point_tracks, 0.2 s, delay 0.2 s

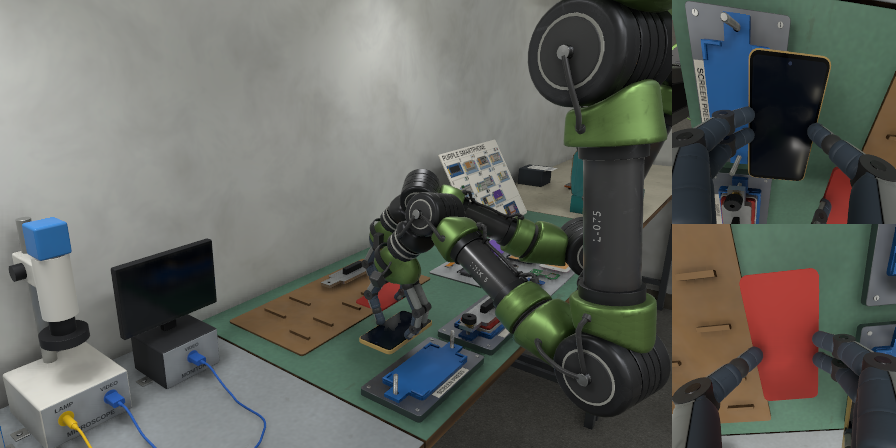R 111 138 1161, 0 95 30, 76 19 -62, 48, tips 0 -30 145, 12 36 146, -12 36 147. L 110 184 997, 0 96 30, -78 -19 60, 52, tips 0 32 145, 12 -37 147, -12 -37 147. Base. Camera 569, -1 -95 -30
0: (387.9, 234.2, 1.126)
1: (373.5, 282.3, 1.183)
2: (399.3, 290.7, 1.140)
3: (0.000, -0.030, 0.145)
4: (0.012, 0.036, 0.146)
5: (-0.012, 0.036, 0.147)
10: (396.0, 261.8, 0.961)
11: (377.9, 316.1, 1.018)
12: (410.5, 327.5, 0.975)
13: (0.000, 0.032, 0.145)
14: (0.012, -0.037, 0.147)
15: (-0.012, -0.037, 0.147)
base: (0.000, 0.000, 0.000)

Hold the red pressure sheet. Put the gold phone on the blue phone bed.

0: (403.8, 240.6, 1.072)
1: (391.2, 291.8, 1.124)
2: (412.8, 298.8, 1.091)
3: (0.000, -0.019, 0.143)
4: (0.012, 0.028, 0.145)
5: (-0.012, 0.028, 0.145)
10: (417.0, 283.0, 0.942)
11: (401.1, 338.7, 0.994)
12: (428.2, 348.5, 0.960)
13: (0.000, 0.022, 0.143)
14: (0.012, -0.028, 0.146)
15: (-0.012, -0.028, 0.146)
